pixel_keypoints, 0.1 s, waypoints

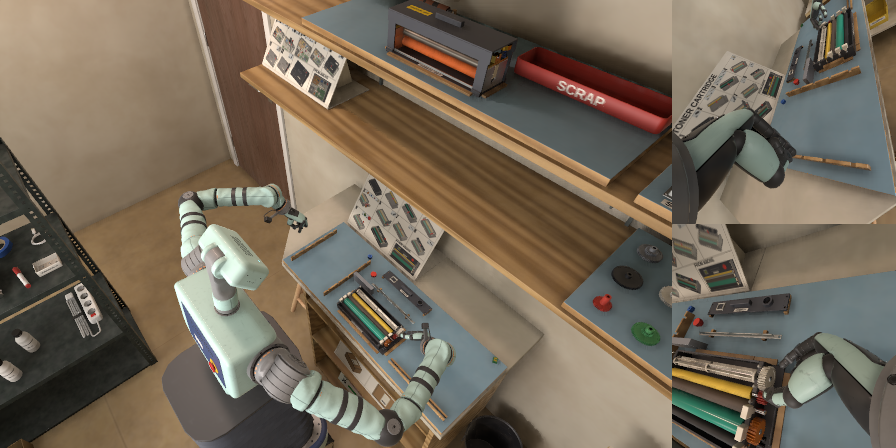R 246 385 1479, -77 1 64, 64 2 77, 21, tips 13 16 104, 13 63 105, 5 37 62. L -145 27 1689, 4 67 74, -99 -6 10, 0, tips 18 -37 68, 15 -39 104, 5 -36 63. Base. Camera 1418, -3 -67 -74

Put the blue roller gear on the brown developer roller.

R602659476568652480573650475t500501500i500499500m500500499 L460477500461508500465509500t501500501i499498501m500500500 B500500500
